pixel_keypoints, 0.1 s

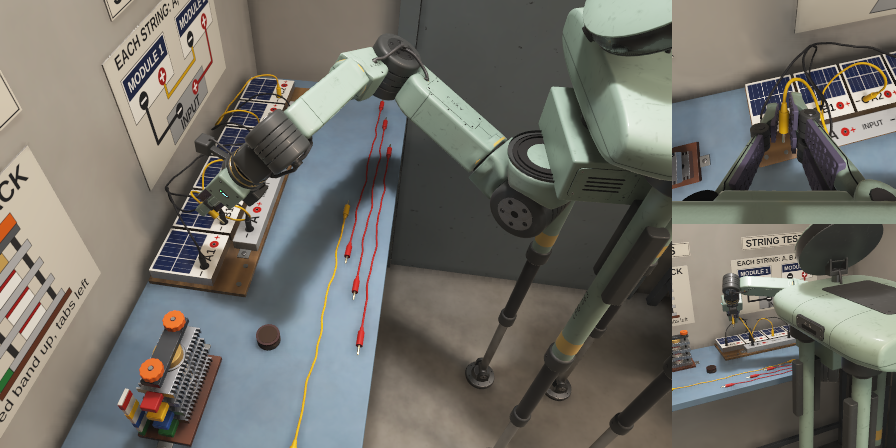R -226 -36 894, -59 33 74, 40 -68 62, 11. Camera 806, -1 -68 -74

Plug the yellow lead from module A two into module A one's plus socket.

R399443569356482546362467543
